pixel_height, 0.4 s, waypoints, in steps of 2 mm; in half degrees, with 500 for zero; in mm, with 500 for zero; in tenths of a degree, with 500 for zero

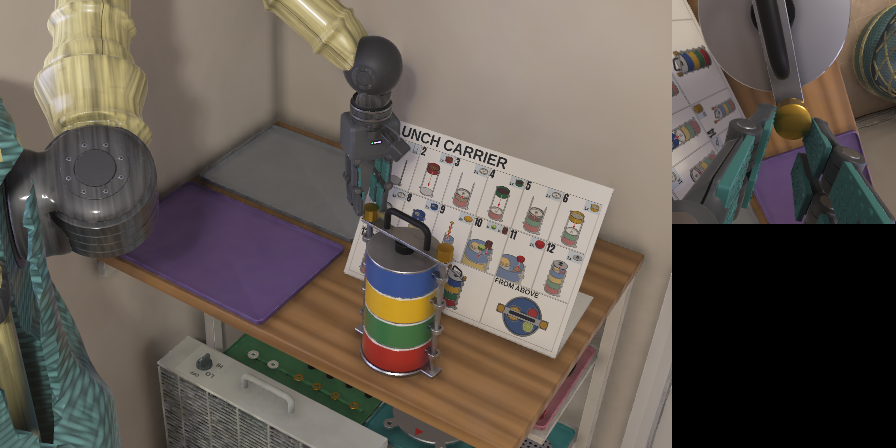R 69 855 1260, 0 100 1, -95 1 -32, 25. Base. Camera 1985, 1 59 81, 100 -2 0

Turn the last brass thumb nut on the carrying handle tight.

R375197564500586501497
